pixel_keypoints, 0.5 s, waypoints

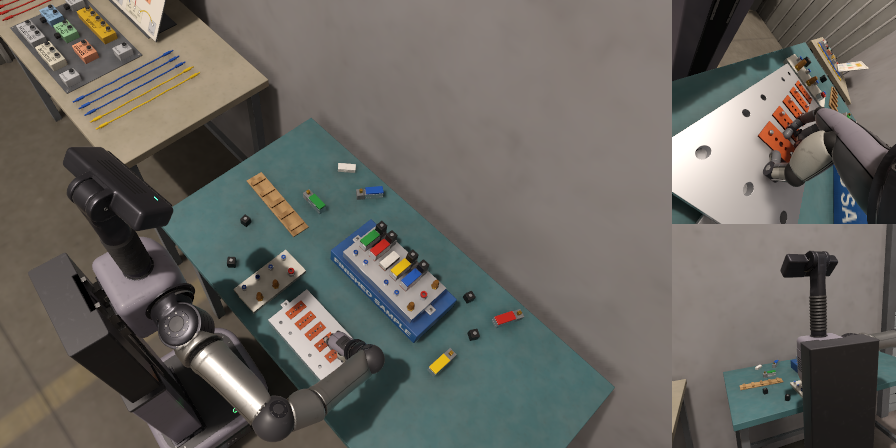R -1 355 1469, -6 49 87, -66 -67 33, 13, tips 15 21 91, 15 55 91, 6 38 52, -9 37 47. Base. Camera 2323, 4 -51 -86

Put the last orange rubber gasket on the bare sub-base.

R502670500504698499494681501t500498500i500501500m500500500r500500500 B500500500
